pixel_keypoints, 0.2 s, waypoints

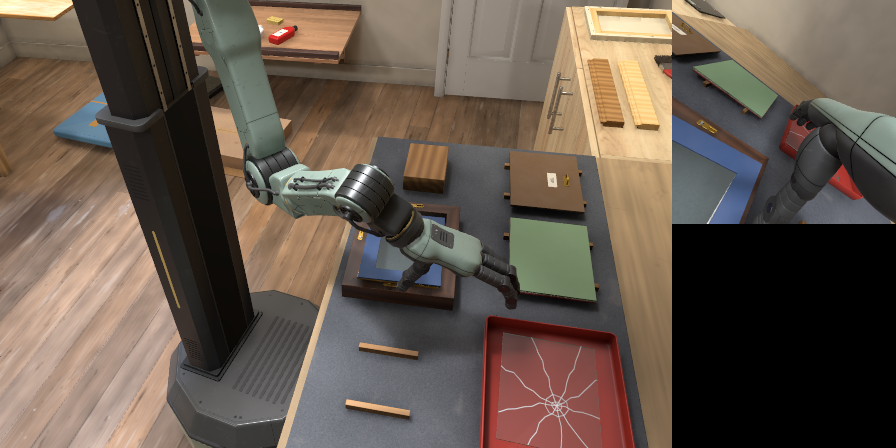R 204 112 988, 17 74 65, 97 0 -26, 115, tips 20 -33 137, 27 144 136, 6 145 137, -16 146 132. Base. Camera 831, -4 -74 -67

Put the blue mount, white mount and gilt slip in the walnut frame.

R617522527580595523659599524t500500500i500500500m500500500r500500500 B501500500
